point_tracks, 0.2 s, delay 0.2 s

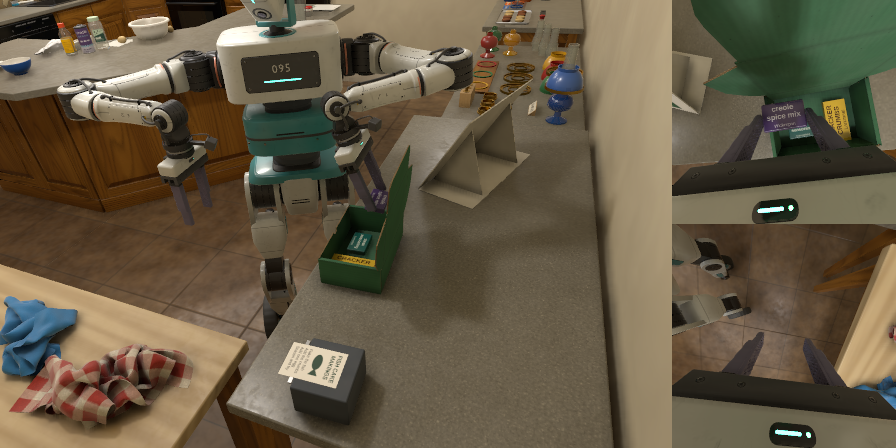R -357 -33 1155, 6 81 58, -33 57 -75, 73. L 103 -72 1156, 41 78 47, -35 61 -71, 79. Base. Camera 781, -7 -81 -59
0: (185.2, 169.4, 1.085)
1: (207.2, 200.6, 1.190)
2: (186.8, 220.4, 1.120)
10: (356.9, 155.8, 1.099)
11: (369.1, 206.5, 1.121)
12: (380.2, 184.6, 1.191)
base: (0.000, 0.000, 0.000)

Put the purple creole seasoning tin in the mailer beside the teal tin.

0: (185.2, 169.3, 1.084)
1: (207.2, 200.4, 1.190)
2: (186.9, 220.3, 1.120)
10: (356.4, 177.3, 1.104)
11: (373.4, 226.2, 1.115)
12: (382.9, 205.5, 1.185)
